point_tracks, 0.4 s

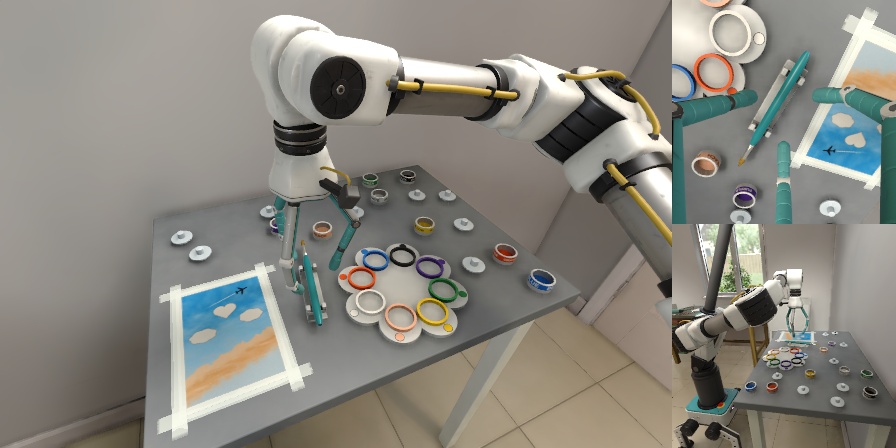R -42 68 501, -1 79 61, -97 13 -18, 65, tips 0 -37 200, 34 20 200, -35 20 200. Base. Camera 441, 1 -79 -62
0: (303.9, 202.9, 0.428)
1: (334.6, 262.8, 0.509)
2: (280.3, 271.4, 0.494)
3: (0.000, -0.037, 0.200)
4: (0.034, 0.020, 0.200)
5: (-0.035, 0.020, 0.200)
base: (0.000, 0.000, 0.000)

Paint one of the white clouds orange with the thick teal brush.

0: (304.9, 213.9, 0.461)
1: (324.3, 269.6, 0.540)
2: (292.0, 274.5, 0.530)
3: (0.000, -0.023, 0.200)
4: (0.022, 0.013, 0.200)
5: (-0.019, 0.011, 0.200)
